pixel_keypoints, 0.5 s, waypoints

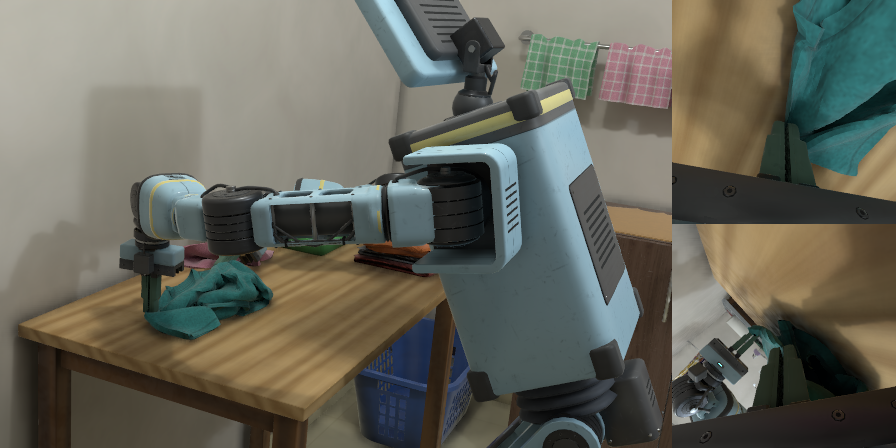R -247 89 1950, -41 60 -69, 49 78 39, 2. L -353 156 1719, -8 96 26, 96 14 -23, 2. Base. Camera 1461, 8 -96 -26

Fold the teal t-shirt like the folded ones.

R411513501383559502386568501 L316532501319622502311620501 B500500500
